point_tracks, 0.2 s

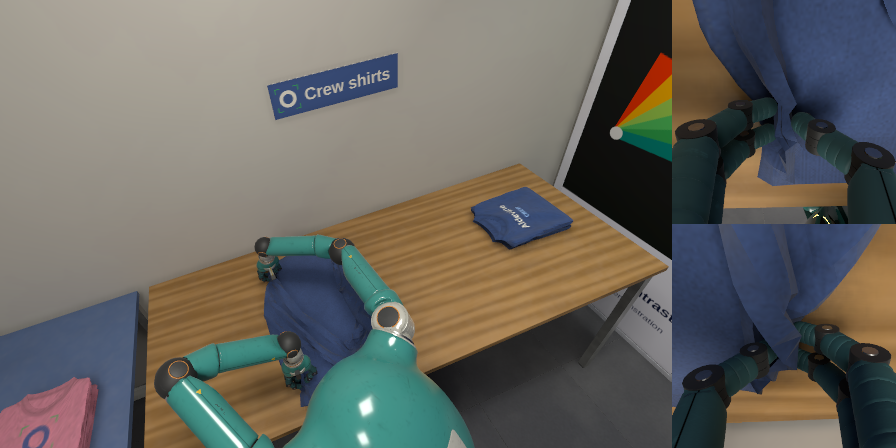R -275 216 1549, -5 56 82, -89 34 -29, 4, tips 0 -10 146, 12 13 147, -12 9 147. L -109 510 1202, 11 73 68, 96 -26 12, 10, tips 0 15 145, 12 -13 147, -12 -12 147. Base. Camera 1185, -11 -73 -67
0: (266.6, 260.8, 1.450)
1: (272.1, 273.4, 1.553)
2: (266.8, 275.6, 1.546)
3: (0.000, -0.010, 0.146)
4: (0.012, 0.013, 0.147)
5: (-0.012, 0.009, 0.147)
10: (294.8, 362.6, 1.120)
11: (306.1, 378.5, 1.204)
12: (297.0, 381.4, 1.200)
13: (0.000, 0.015, 0.145)
14: (0.012, -0.013, 0.147)
15: (-0.012, -0.012, 0.147)
base: (0.000, 0.000, 0.000)

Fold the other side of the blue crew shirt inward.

0: (267.3, 260.9, 1.454)
1: (272.6, 273.6, 1.556)
2: (268.1, 275.5, 1.550)
3: (0.000, -0.004, 0.145)
4: (0.012, 0.006, 0.146)
5: (-0.012, 0.002, 0.146)
10: (295.6, 362.6, 1.122)
11: (305.4, 379.0, 1.205)
12: (299.2, 381.0, 1.202)
13: (0.000, 0.010, 0.145)
14: (0.012, -0.007, 0.147)
15: (-0.012, -0.006, 0.147)
